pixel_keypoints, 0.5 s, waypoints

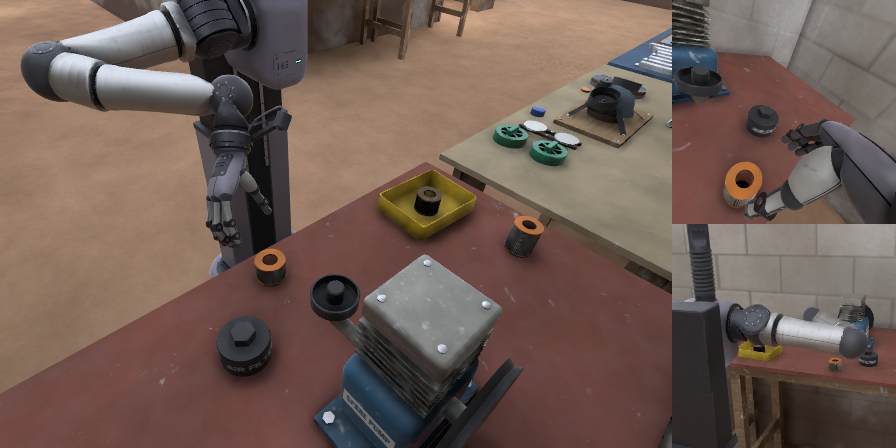R -136 0 627, 36 81 46, -44 58 -68, 75, tips 12 -5 104, 18 83 105, 3 83 105, -10 83 102. Camera 532, 5 -75 -66

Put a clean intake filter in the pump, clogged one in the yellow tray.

R395449555442519537417562562t500515501i500489501m500495500r500496500
